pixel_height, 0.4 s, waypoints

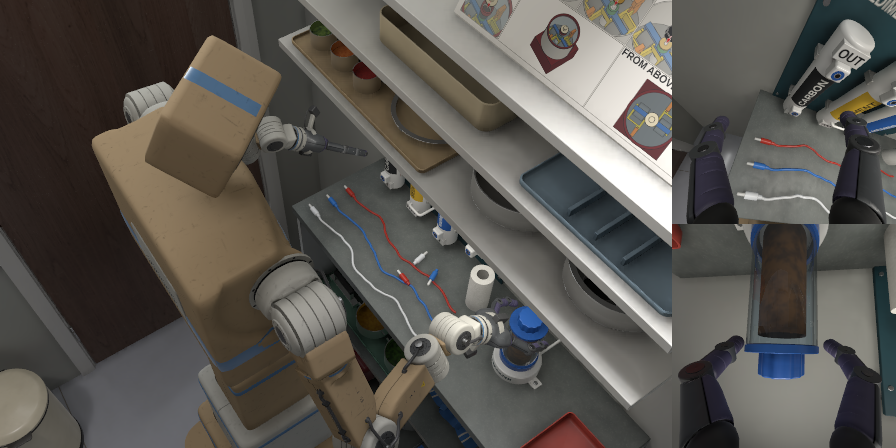R 351 1374 752, 76 53 36, -43 -1 90, 94, tips 0 -55 146, 0 55 147. L -40 1368 1274, 69 61 38, 67 -36 -64, 126, tips 0 75 146, 0 -74 147. Base. Camera 1556, -3 80 60, 100 4 0

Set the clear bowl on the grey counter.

R524329158504501490500t500499500i500500500 L341146187 B500500500
